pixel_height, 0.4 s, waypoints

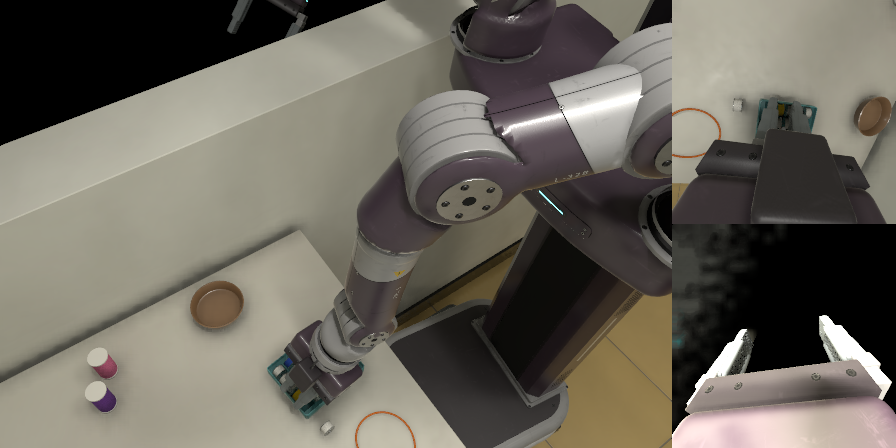R -142 644 907, -48 73 -48, -87 -32 38, 94. L -50 805 289, -40 91 -10, -64 -21 74, 20. Camera 856, 1 80 59, 100 -1 0

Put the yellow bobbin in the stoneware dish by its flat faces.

R257040213500500500500 L296394038
